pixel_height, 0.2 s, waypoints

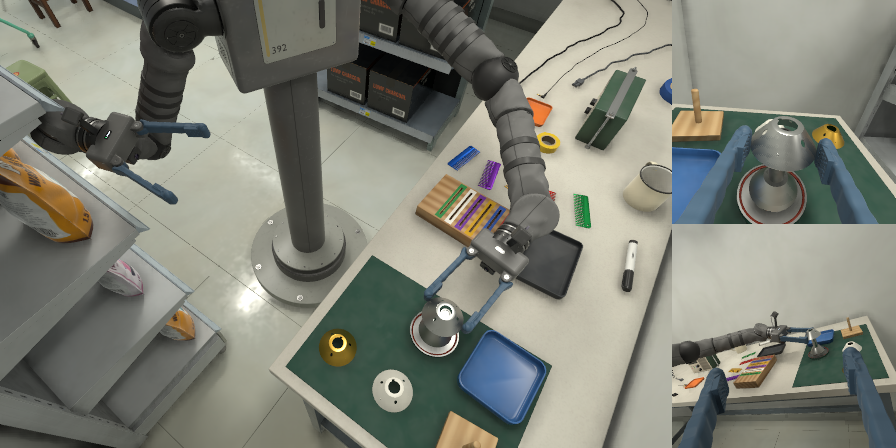R -266 524 482, 95 7 -29, -30 21 -93, 124. L 204 693 278, -70 23 -67, -69 0 72, 71. Camera 797, 0 83 56, 100 0 0

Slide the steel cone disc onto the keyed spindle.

R185162273 L448308098500500500493
